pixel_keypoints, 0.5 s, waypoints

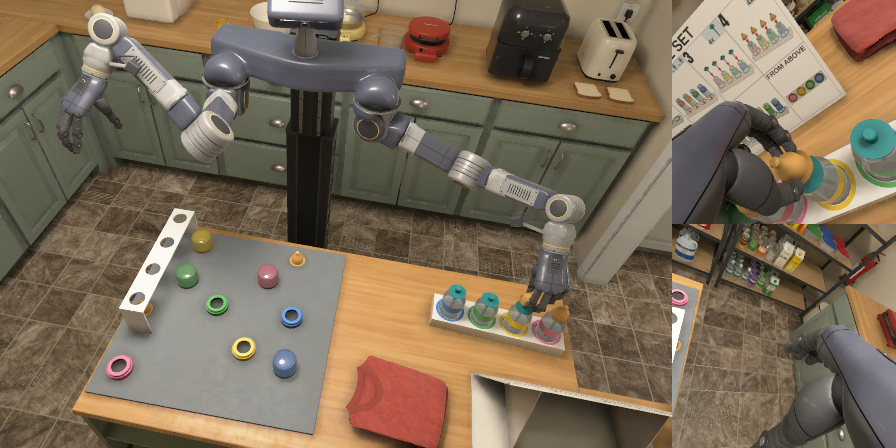R -558 -205 1109, -6 68 73, -57 58 -59, 96, tips 15 -12 123, 21 106 124, 4 106 125, -13 107 122, -28 104 102. L 482 184 1174, -7 68 73, 17 -71 68, 26, tips 15 -25 125, 24 -66 125, 6 -66 125, -10 -41 64, -22 -39 59. Base. Camera 1113, 7 -68 -73

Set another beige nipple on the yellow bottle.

R245300500282351500240385500 L708575518689608514690628519t500497500i500502500m500500500l500500500 B500500500
